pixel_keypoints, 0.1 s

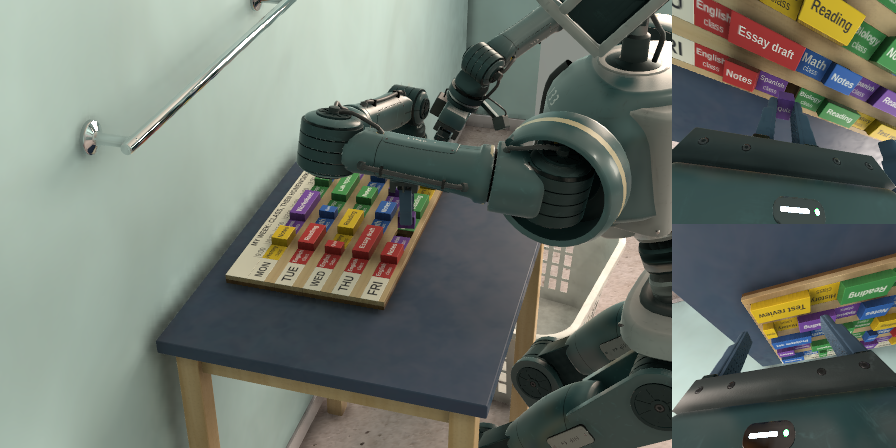R 189 -138 1939, -36 72 60, -33 50 -80, 97. L 124 -18 1769, 4 85 52, 16 -52 84, 20. Base. Camera 983, -3 -85 -52

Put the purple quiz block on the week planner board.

R624318500 L568399508569482505565494511
